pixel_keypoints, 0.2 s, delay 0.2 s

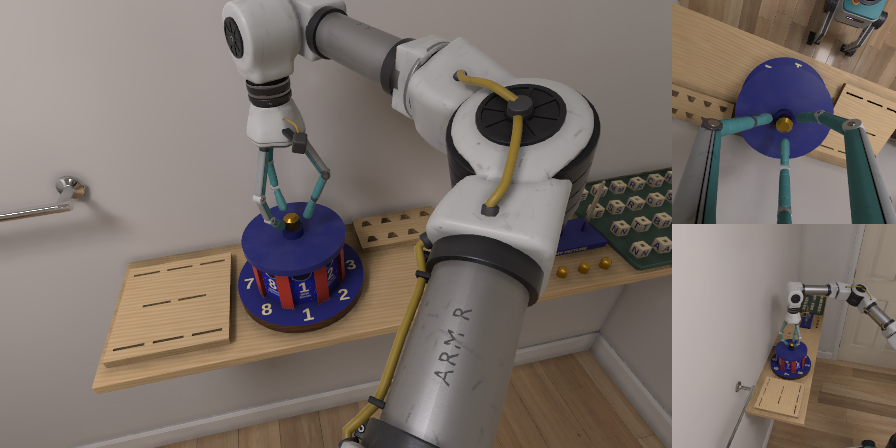R -78 -18 688, 6 77 64, -100 5 3, 42, tips 0 -27 199, 25 14 199, -23 14 199. Base. Camera 592, -7 -77 -64

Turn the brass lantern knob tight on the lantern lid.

R435325422465431427430432435t500500499i499499500m500500500 B500500500
